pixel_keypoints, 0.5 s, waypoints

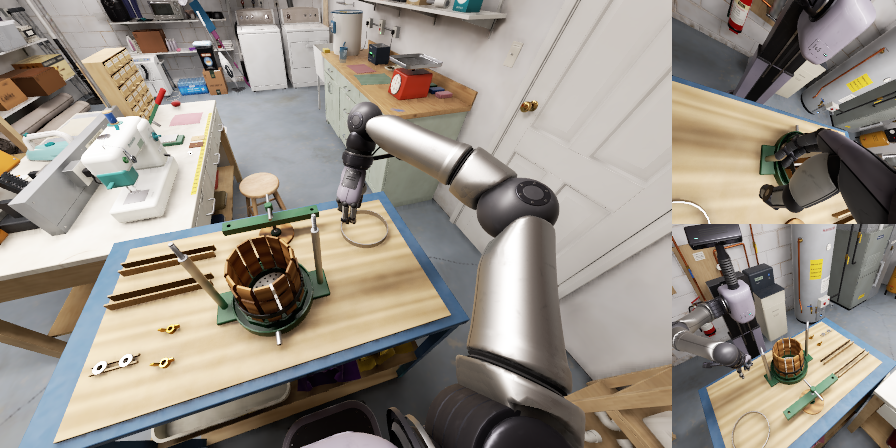R 46 -30 554, 10 50 86, -41 81 -42, 33, tips 12 17 105, 20 63 106, 5 63 106, -8 34 56. Base. Head -16 47. Camera 1500, 0 -68 -73

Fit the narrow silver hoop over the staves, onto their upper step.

R532473721529496681528516691t501507499i499494499m500495499r500500499 B500500500
